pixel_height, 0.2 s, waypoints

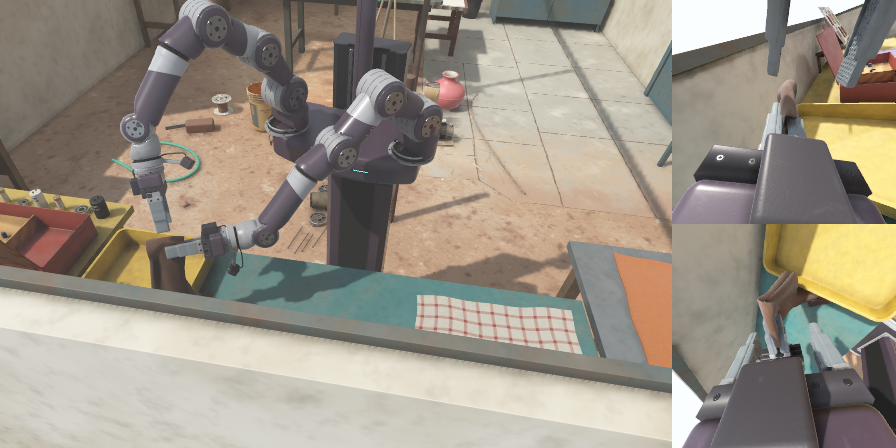R -390 720 771, 15 90 -42, -28 44 85, 70. L -371 770 727, -95 2 -30, -26 47 84, 10. Base. Camera 1032, 2 68 73, 100 -3 0

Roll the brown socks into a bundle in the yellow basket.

R159210310504497502512 L170248267497500499495 B500500500
